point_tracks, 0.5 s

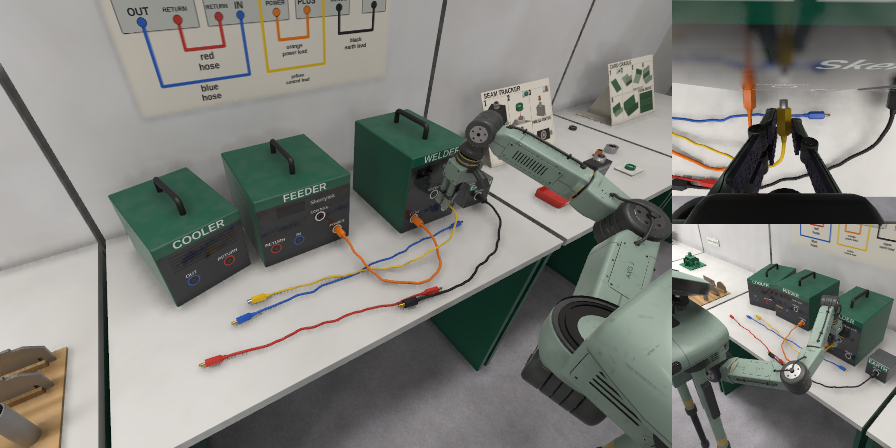R 327 -74 984, -11 63 77, 87 -31 37, 18. Base. Camera 1552, 0 -77 -63
0: (462.1, 167.3, 0.891)
1: (440.8, 199.8, 0.977)
2: (450.4, 196.2, 0.991)
base: (0.000, 0.000, 0.000)

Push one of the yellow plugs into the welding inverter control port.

0: (461.1, 165.3, 0.893)
1: (442.3, 197.1, 0.982)
2: (447.3, 195.2, 0.989)
